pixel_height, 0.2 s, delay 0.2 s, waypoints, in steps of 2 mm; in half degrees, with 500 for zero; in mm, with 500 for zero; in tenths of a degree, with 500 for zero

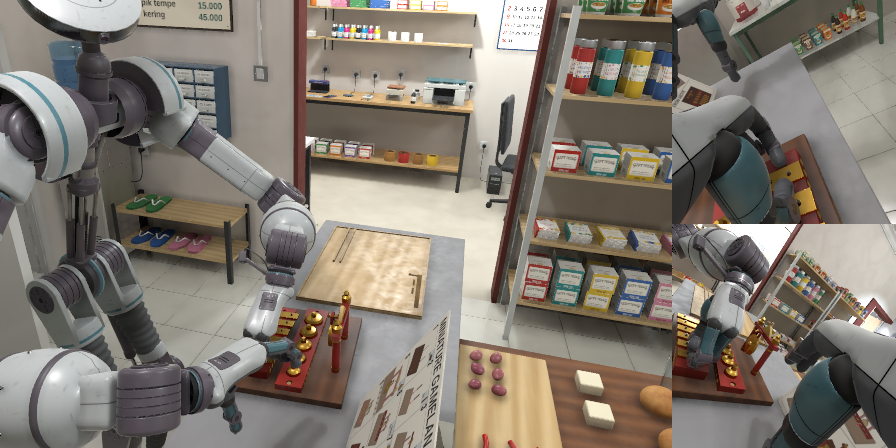R -108 626 670, 33 87 36, 58 -49 66, 119, tips 21 -14 152, 30 130 154, 6 130 154. L -146 719 860, -8 100 -1, 12 2 99, 9, tips 24 -36 133, 27 -75 136, 8 -56 79. Base. Camera 1620, 1 41 91, 100 -4 0

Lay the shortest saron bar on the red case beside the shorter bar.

R261388497t500500500i500500500m500500500 L257358451500500500514t500509500i498491499m500501510 B500500500
